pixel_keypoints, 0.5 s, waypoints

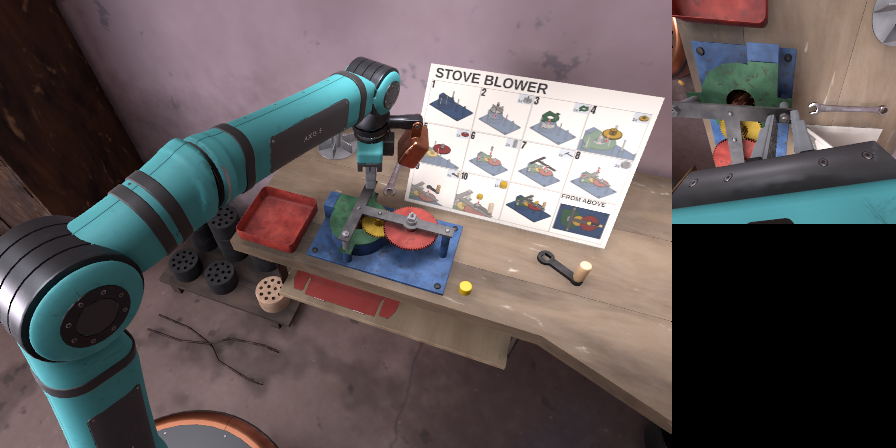R 74 -97 946, 7 62 78, 9 -78 62, 20. Camera 1583, -7 -63 -77

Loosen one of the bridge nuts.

R534364501525434511543427490
